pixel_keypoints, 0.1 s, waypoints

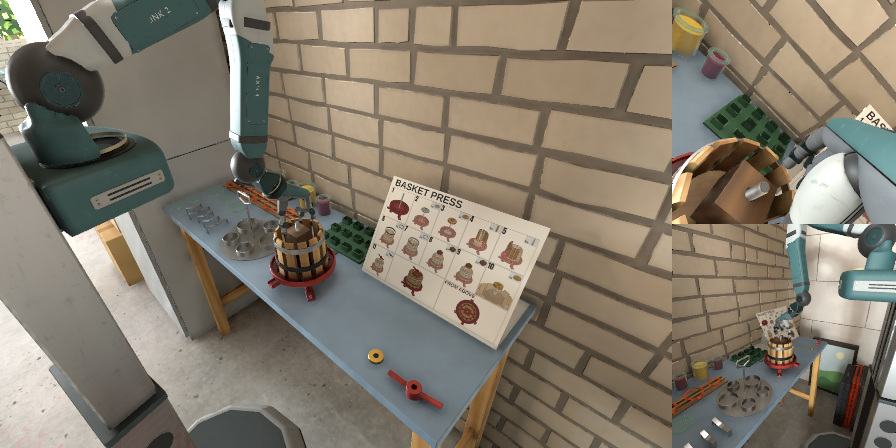R -101 -6 953, 9 85 52, 74 -41 53, 57, tips 15 -3 124, 15 93 126, 6 44 74. Base. Camera 1535, -7 -83 -55

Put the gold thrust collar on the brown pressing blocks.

R470461444466527458485516439t500515489i501485481m500500500 B500500500
